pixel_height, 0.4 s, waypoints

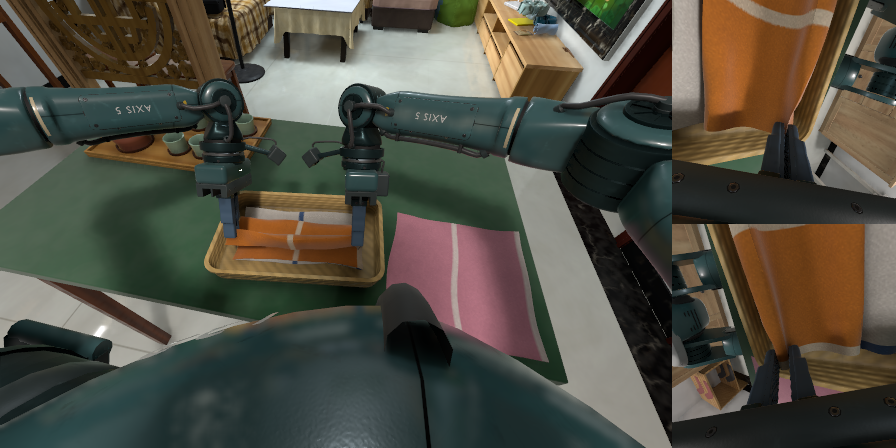R 38 393 279, -2 85 -53, 6 53 85, 12. L -186 391 293, -4 84 -53, -5 -54 -84, 3. Base. Head 12 52. Camera 457, 0 79 62, 100 0 0

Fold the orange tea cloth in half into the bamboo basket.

R357245057500500501498 L230238058501500499502 B500500500 E499500
